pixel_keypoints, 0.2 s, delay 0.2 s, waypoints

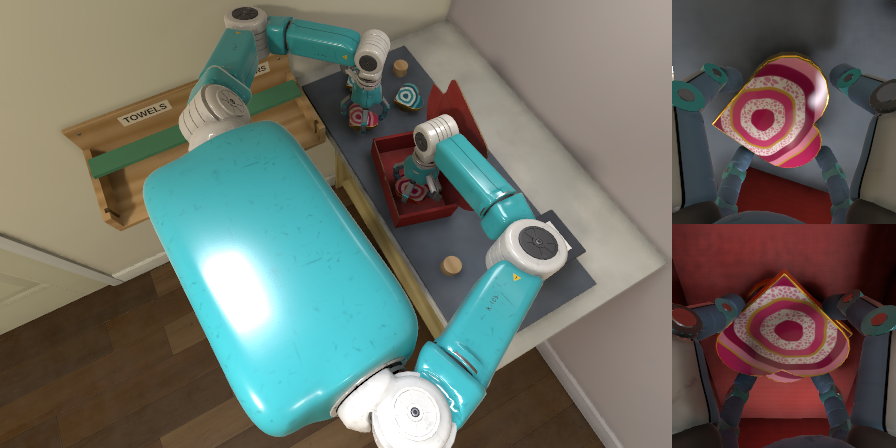R 202 -101 897, -1 37 93, -85 -49 19, 74, tips 0 -45 123, 44 0 123, 0 42 123, -42 0 123. L 78 -304 964, -2 37 93, 7 -93 37, 83, tips 0 50 123, 47 0 123, 0 -46 123, -47 0 123. Base. Camera 830, 1 -37 -93

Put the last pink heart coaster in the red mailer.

R587404501589451503562430500t500511498i481499496m502483497r516499497 L531290500527320496526355504t500493500i500500500m500508500r502500500 B500500500
